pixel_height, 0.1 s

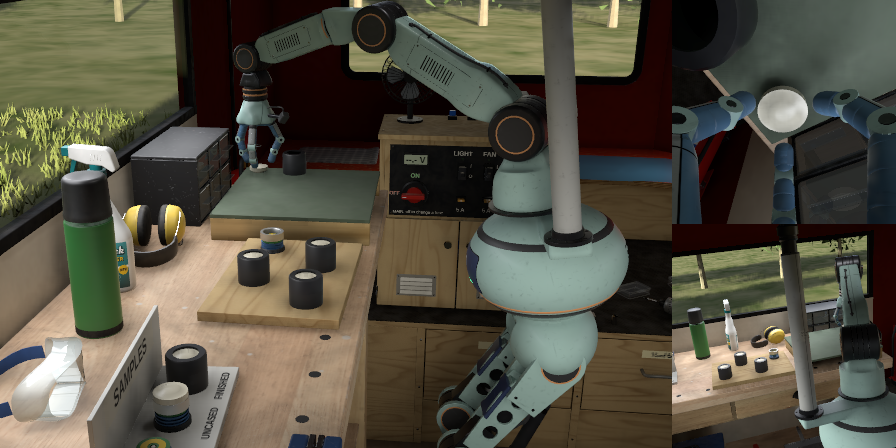R -194 516 1971, 1 100 0, -92 1 -39, 52, tips 0 -34 147, 30 17 146, -29 17 147. Base. Camera 609, 0 33 94, 100 0 0

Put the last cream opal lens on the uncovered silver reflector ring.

R257162082500500500501t500500500i501500501m500500500 B500500500
